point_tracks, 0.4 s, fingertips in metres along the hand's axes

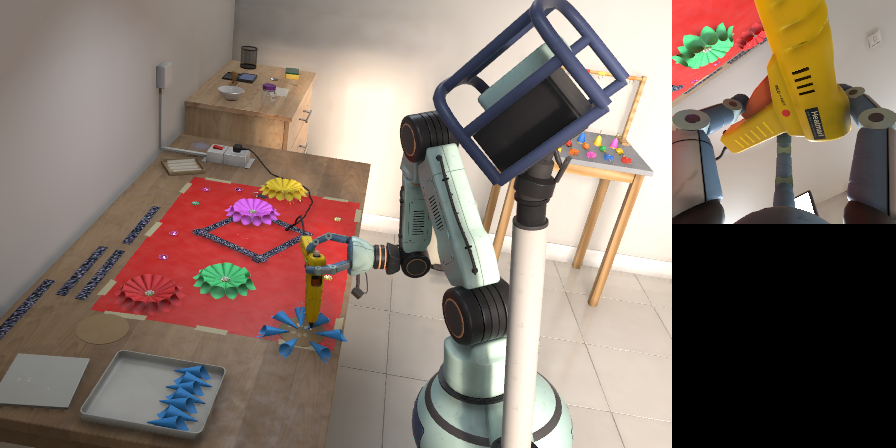R -59 74 1593, -100 -4 -8, 9 -55 -83, 71, tips 0 -51 146, 59 31 148, -11 7 144. Base. Camera 1722, 13 -88 -45
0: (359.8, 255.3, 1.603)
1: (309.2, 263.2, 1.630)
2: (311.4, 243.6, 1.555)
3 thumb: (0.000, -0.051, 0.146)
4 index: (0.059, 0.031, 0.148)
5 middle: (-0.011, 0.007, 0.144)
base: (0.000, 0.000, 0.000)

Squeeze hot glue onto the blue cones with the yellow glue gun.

0: (360.4, 253.8, 1.608)
1: (310.2, 259.4, 1.628)
2: (311.7, 244.2, 1.570)
3 thumb: (0.000, -0.017, 0.137)
4 index: (0.024, 0.009, 0.146)
5 middle: (0.011, -0.014, 0.125)
